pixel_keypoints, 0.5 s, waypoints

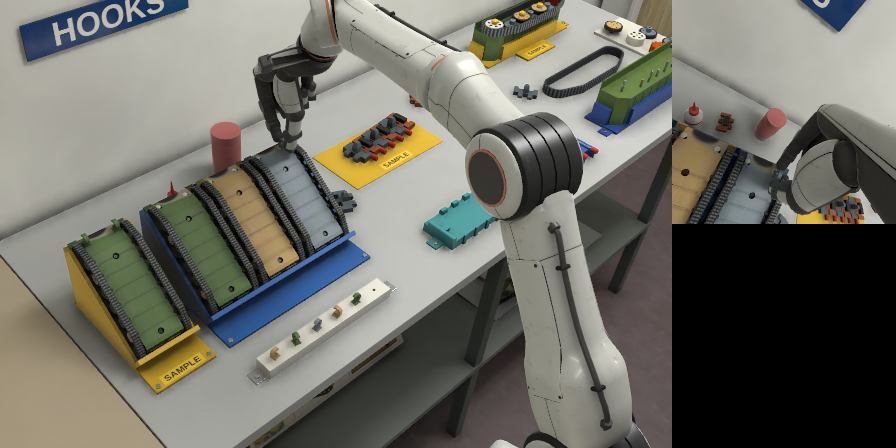R -91 -150 1348, 0 81 59, -56 -49 67, 6, tips 21 46 177, 22 84 178, 9 62 103, -14 57 92, -31 55 83. Camera 1773, 6 -74 -67

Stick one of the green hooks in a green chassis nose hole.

R443270501t500501500i499502500m500500501r500500501l501500501
